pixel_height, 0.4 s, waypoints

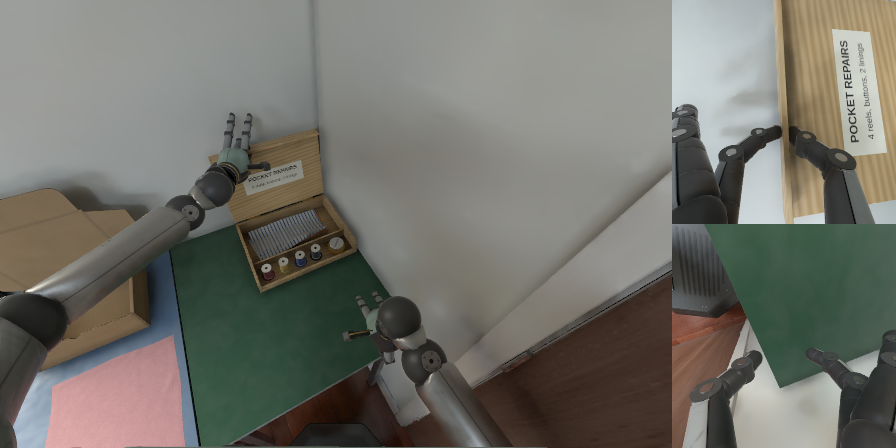R 107 721 250, -3 98 20, -25 -20 95, 50, tips 0 -35 145, 23 103 129, 0 33 146, -23 102 129. L -252 473 682, 5 25 97, 0 97 -25, 2, tips 0 11 144, 23 -95 135, 0 -9 145, -23 -97 134. Base. Head 0 49. Camera 790, 0 76 65, 100 0 0

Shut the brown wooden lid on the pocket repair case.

R377335069502500500499t500500500i500500501m500500500r500500500 L247152316500500500498t500490496i500509506m500517493r500506504 B500500500 E499500
